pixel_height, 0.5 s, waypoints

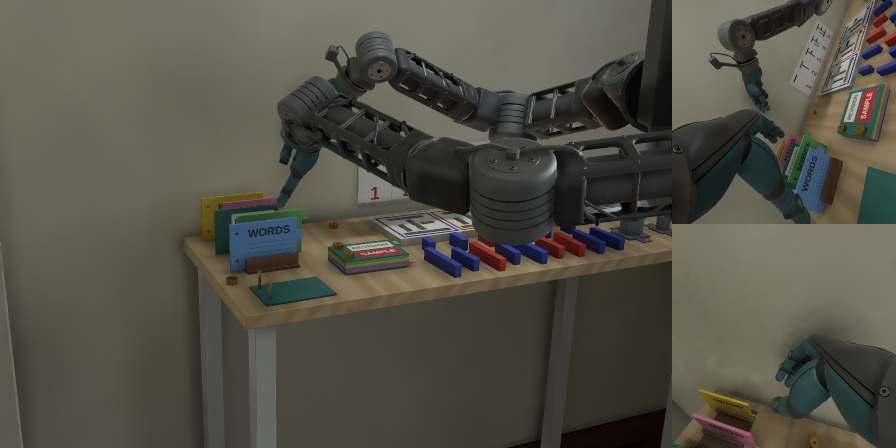R -66 341 1639, -47 86 -20, -38 0 92, 22, tips 15 28 125, 24 65 125, 6 65 126, -10 40 66. L -68 363 1360, -36 88 31, -21 24 -95, 96, tips 15 12 123, 23 -106 124, 6 -106 125, -10 -40 66. Base. Camera 541, 0 30 95, 100 -2 0

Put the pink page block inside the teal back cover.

R299140191500500500499t500500500r500500500 L290188169t500500500i499500500m500500500r500500500 B500500500
